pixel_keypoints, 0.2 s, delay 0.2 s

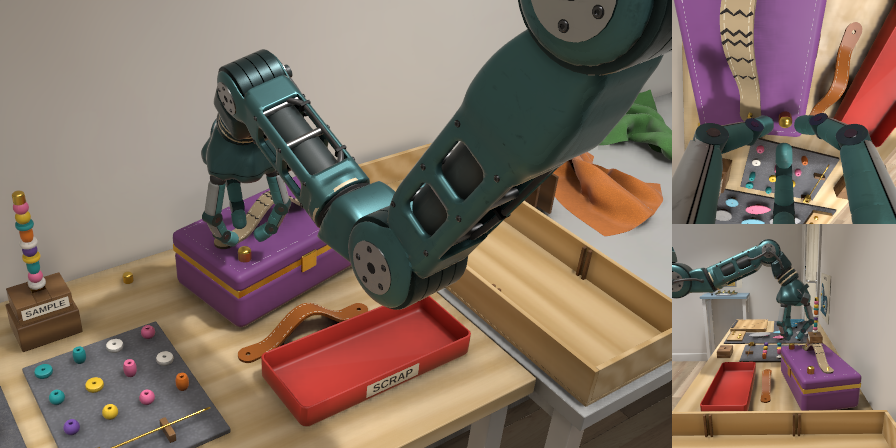R -120 5 1084, -3 83 56, 34 53 -78, 26, tips 0 -22 152, 19 11 152, -18 11 152. Base. Camera 754, 3 -83 -56

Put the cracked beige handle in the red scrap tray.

R415318541422428537418455532t500499500i501500500m501500500 B500500500
